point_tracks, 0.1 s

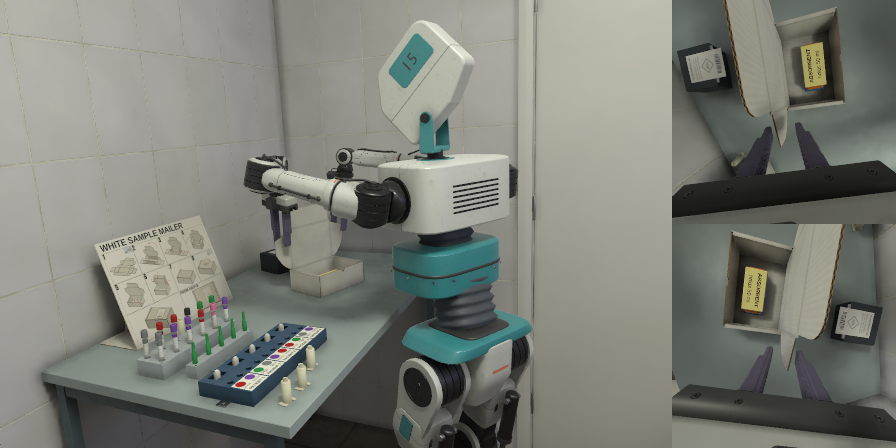R 9 6 1919, -11 97 21, -72 -22 66, 42. L -180 56 1730, 4 93 35, 72 22 -66, 42. Base. Camera 559, -6 -98 -19
0: (340.9, 193.1, 1.894)
1: (343.3, 226.6, 1.899)
2: (331.4, 222.9, 1.939)
10: (278.7, 205.8, 1.687)
11: (287.4, 241.9, 1.709)
12: (275.4, 237.4, 1.750)
base: (0.000, 0.000, 0.000)

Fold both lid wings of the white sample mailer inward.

0: (339.5, 193.6, 1.883)
1: (338.0, 226.1, 1.901)
2: (333.8, 224.7, 1.916)
10: (282.1, 205.3, 1.693)
11: (286.8, 239.8, 1.728)
12: (282.5, 238.2, 1.743)
